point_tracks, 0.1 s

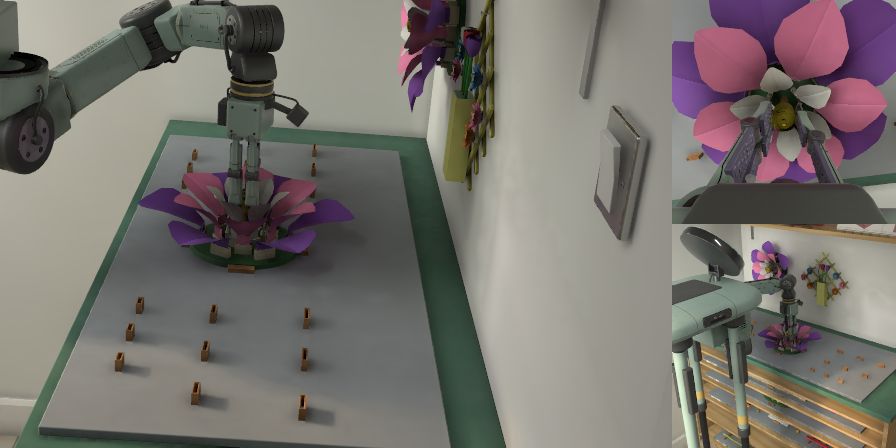R -134 -54 1621, -7 92 39, 19 -37 91, 31. Base. Camera 695, 8 -92 -39
0: (249.9, 112.1, 1.575)
1: (242.3, 193.5, 1.598)
2: (251.2, 182.2, 1.644)
base: (0.000, 0.000, 0.000)

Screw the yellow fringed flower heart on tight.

0: (249.8, 113.4, 1.576)
1: (240.8, 196.4, 1.592)
2: (252.4, 181.8, 1.652)
